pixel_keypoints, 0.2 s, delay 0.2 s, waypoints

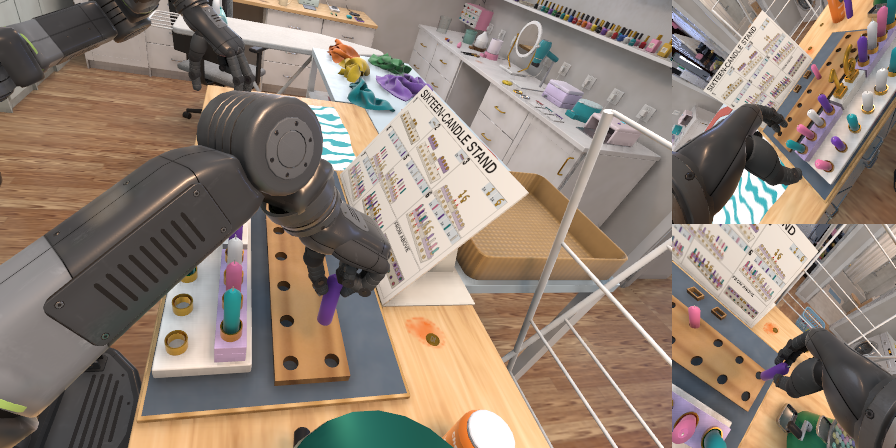R -3 71 443, -20 76 62, 93 -5 37, 12, tips 14 33 124, 24 60 125, 7 61 125, -10 41 58, -21 40 53. L -225 -256 707, -20 76 62, -95 -31 8, 70, tips 15 -4 124, 24 -89 125, 6 -89 125, -10 -40 66, -21 -39 59. Base. Camera 508, 20 -76 -62

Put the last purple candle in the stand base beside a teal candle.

R439360422419509436436503434t501515495i498491497m500493497r500501498l500501499 L382197502362290502403309501t500500500i500500500m500501500r500500500l500500500 B500500500
